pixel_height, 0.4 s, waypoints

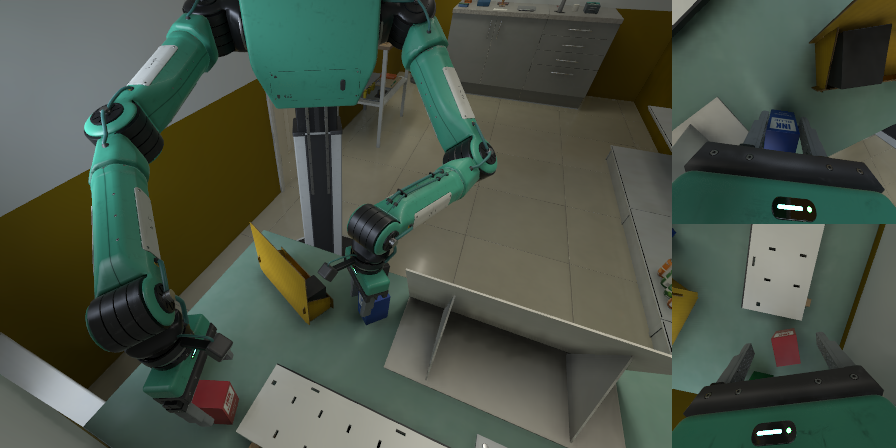R -203 548 224, 23 97 -1, -6 0 -100, 92. L 44 604 421, -8 100 -3, -36 0 93, 44. Base. Camera 672, -1 67 74, 100 1 0

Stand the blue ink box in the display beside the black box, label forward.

R214384123 L358289099498512500490 B500500500
